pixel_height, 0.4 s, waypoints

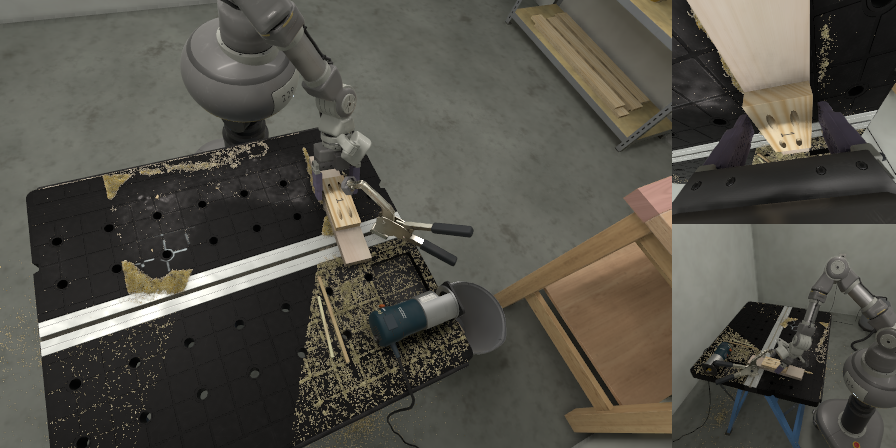R 125 785 519, 14 88 -45, 95 0 30, 82. Camera 823, 14 87 47, 99 -16 0

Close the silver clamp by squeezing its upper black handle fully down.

R335187041500500500512
